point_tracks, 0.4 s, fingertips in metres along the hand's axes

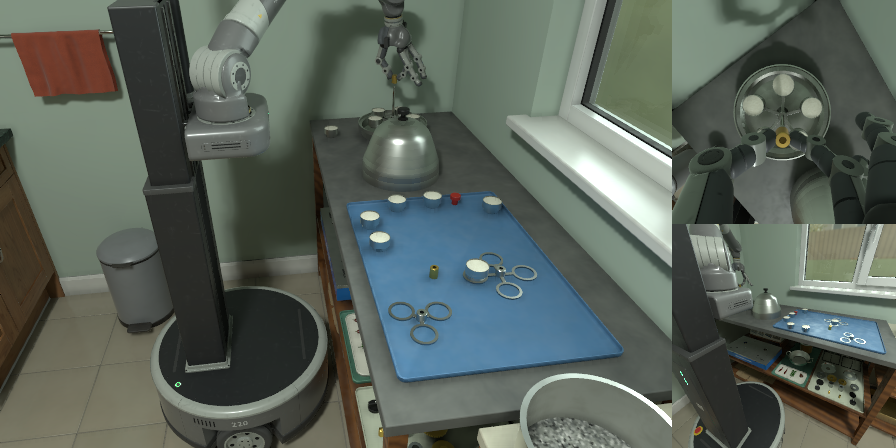R 210 -534 1761, 11 75 66, 86 26 -44, 13, tips 0 -21 175, 30 95 176, 0 15 178, -30 102 174. Base. Camera 1508, -2 -84 -54
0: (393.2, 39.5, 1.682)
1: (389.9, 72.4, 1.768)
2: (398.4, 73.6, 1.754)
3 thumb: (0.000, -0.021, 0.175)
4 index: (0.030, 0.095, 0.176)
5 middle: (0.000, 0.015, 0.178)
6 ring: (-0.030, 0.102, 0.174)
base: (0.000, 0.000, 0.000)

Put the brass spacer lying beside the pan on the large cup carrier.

0: (393.0, 42.5, 1.688)
1: (391.5, 75.3, 1.771)
2: (396.6, 76.1, 1.762)
3 thumb: (0.000, -0.011, 0.172)
5 middle: (0.000, 0.000, 0.171)
6 ring: (-0.030, 0.108, 0.170)
